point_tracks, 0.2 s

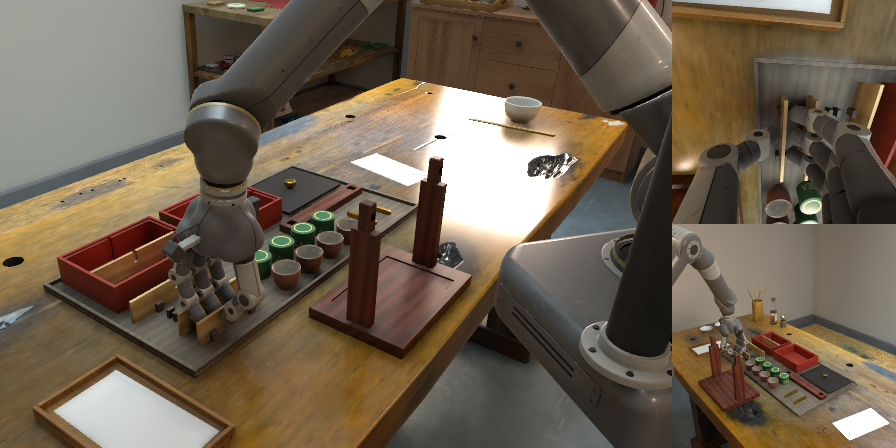R -164 116 873, -11 85 51, -82 -37 45, 9, tips 0 -17 176, 30 15 178, 0 15 178, -30 15 178. Base. Camera 567, 4 -88 -47
0: (222.0, 232.8, 0.812)
1: (228.4, 307.9, 0.866)
2: (213.5, 299.2, 0.879)
3: (0.000, -0.017, 0.176)
4: (0.030, 0.015, 0.178)
5: (0.000, 0.015, 0.178)
6: (-0.030, 0.015, 0.178)
base: (0.000, 0.000, 0.000)

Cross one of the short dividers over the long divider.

0: (222.1, 232.6, 0.811)
1: (227.3, 307.0, 0.867)
2: (214.7, 299.7, 0.878)
3: (0.000, -0.013, 0.176)
4: (0.030, 0.012, 0.178)
5: (0.000, 0.011, 0.178)
6: (-0.030, 0.012, 0.178)
